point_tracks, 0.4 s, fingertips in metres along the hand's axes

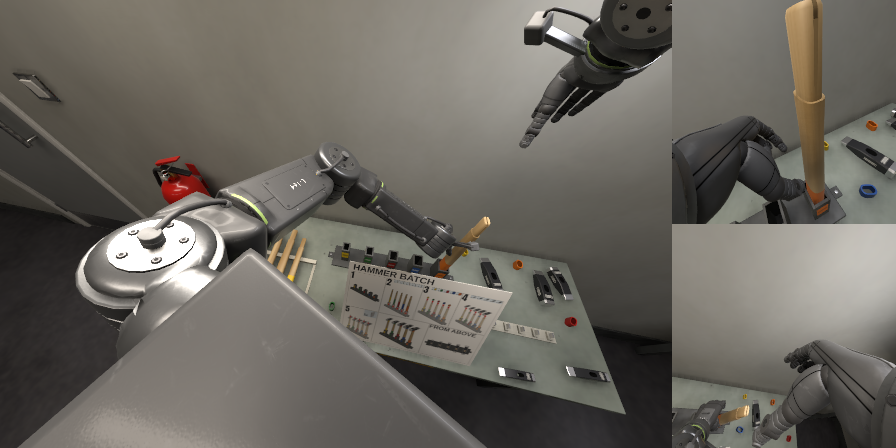R 318 -156 359, 0 57 82, 63 -64 44, 81, tips 13 -10 103, 18 89 104, 3 90 105, -11 90 102, -24 88 86. L 348 65 690, 45 60 66, -26 79 -55, 26, tips 13 -12 105, 13 -66 105, 5 -37 56, -9 -35 48, -19 -35 44. Base. Head 39 55. Camera 834, 0 -57 -82
0: (608.2, 29.8, 0.260)
1: (525.3, 140.5, 0.337)
2: (540.1, 112.2, 0.381)
3 thumb: (0.013, -0.010, 0.103)
4 index: (0.018, 0.089, 0.104)
5 middle: (0.003, 0.090, 0.105)
6 ring: (-0.011, 0.090, 0.102)
7 little: (-0.024, 0.088, 0.086)
10: (442.6, 220.3, 0.612)
11: (448.2, 250.6, 0.677)
12: (447.8, 237.9, 0.703)
13 thumb: (0.013, -0.012, 0.105)
14 index: (0.013, -0.066, 0.105)
15 middle: (0.005, -0.037, 0.056)
16 ring: (-0.009, -0.035, 0.048)
17 little: (-0.019, -0.035, 0.044)
base: (0.000, 0.000, 0.000)
head: (0.676, 0.965)

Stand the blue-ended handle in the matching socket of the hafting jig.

0: (606.9, 29.4, 0.260)
1: (524.5, 140.2, 0.337)
2: (539.4, 111.9, 0.381)
10: (406.4, 215.7, 0.631)
11: (413.4, 244.9, 0.702)
12: (411.8, 232.5, 0.730)
13 thumb: (0.012, -0.012, 0.105)
14 index: (0.012, -0.067, 0.105)
15 middle: (0.005, -0.037, 0.062)
16 ring: (-0.009, -0.034, 0.053)
17 little: (-0.018, -0.033, 0.049)
